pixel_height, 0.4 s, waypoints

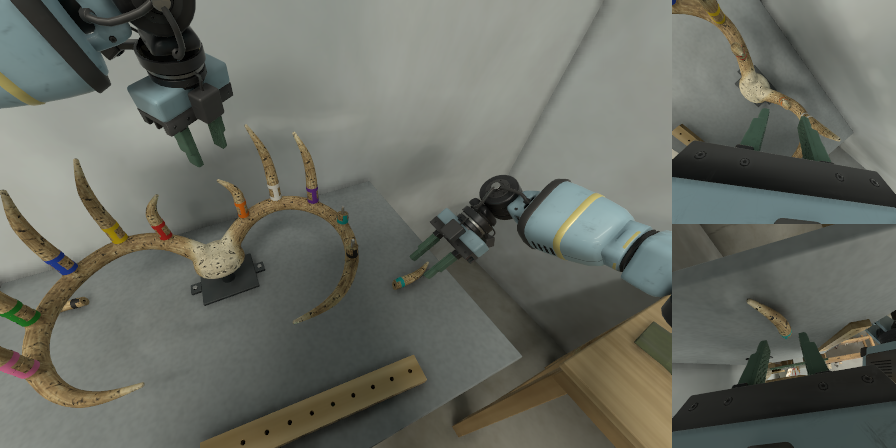R 192 488 352, -68 67 -30, 41 1 -91, 41. L -204 223 384, -12 97 22, 50 -13 86, 41. Base. Head 0 46. Camera 538, 0 72 70, 100 0 0

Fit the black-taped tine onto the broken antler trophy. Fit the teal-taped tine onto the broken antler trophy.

R422263050 L123156286484468461500 B500500500
